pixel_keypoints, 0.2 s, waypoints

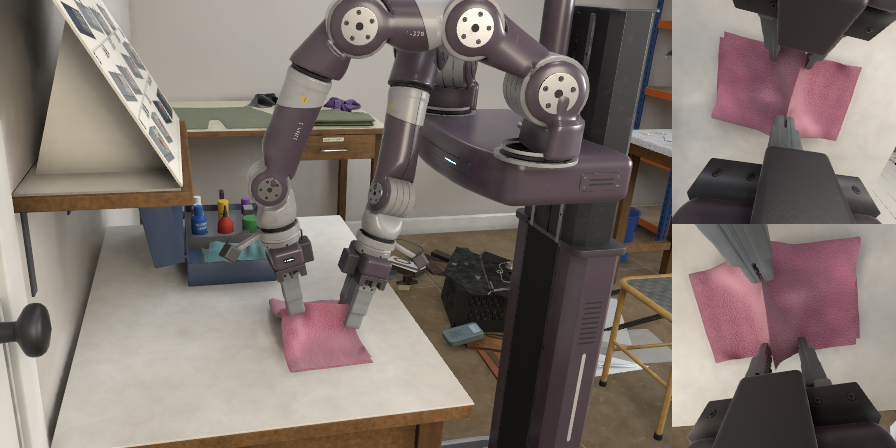R 23 159 1150, -31 92 25, -27 -34 90, 40. L -70 137 1108, 16 90 40, 28 34 -90, 2. Base. Camera 574, 3 -94 -35

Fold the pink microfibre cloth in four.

R534540498517642502508622494 L445525500460622502457616498 B500500500
